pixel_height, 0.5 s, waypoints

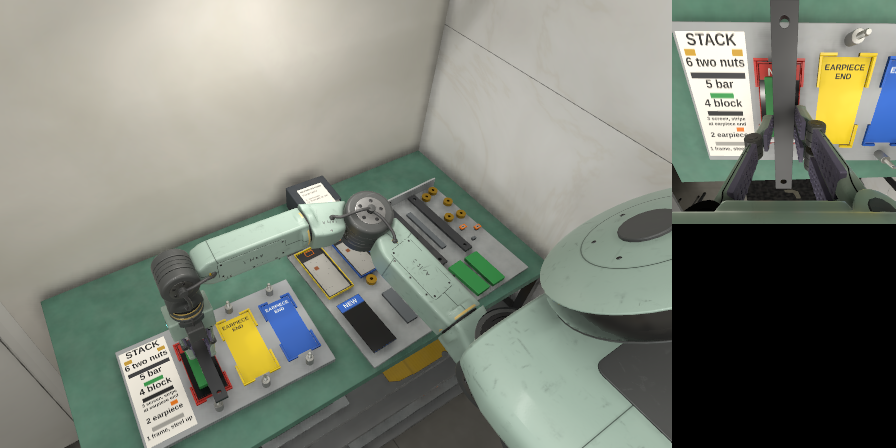R -244 928 504, 0 100 0, 86 0 51, 26. Base. Camera 1021, 3 73 68, 100 -4 0

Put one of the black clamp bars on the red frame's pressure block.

R196350085500500501498 B500500500
